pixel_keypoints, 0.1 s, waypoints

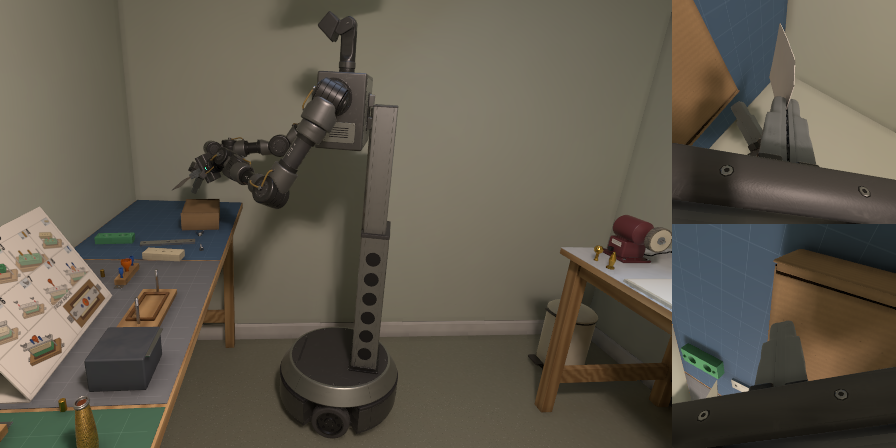R -646 -152 1886, -41 91 3, 69 29 67, 0. L -597 -203 1733, -82 26 52, -41 -89 -20, 0. Base. Camera 596, 6 -95 -31

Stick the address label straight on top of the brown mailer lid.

R366413498354449497358451498 L391419556366430534371440538 B500500500
